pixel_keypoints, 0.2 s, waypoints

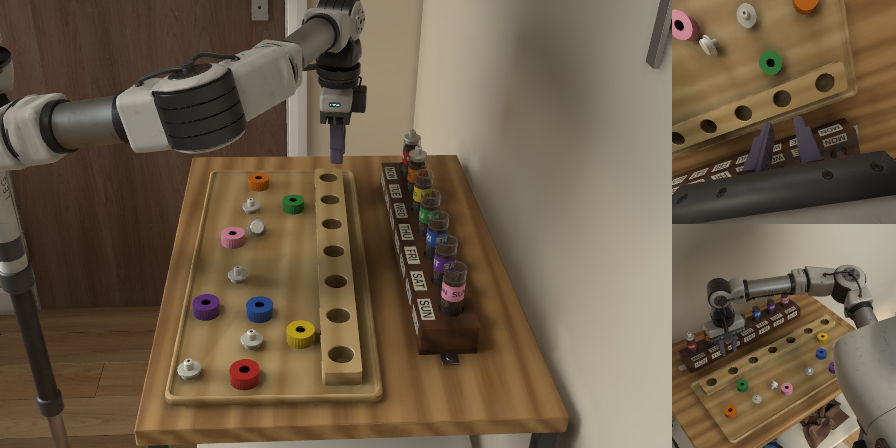R 3 -121 1288, -1 85 52, 10 -52 85, 27. Base. Camera 696, 2 -85 -53

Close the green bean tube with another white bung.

R469304504468414504472396504 B500500500
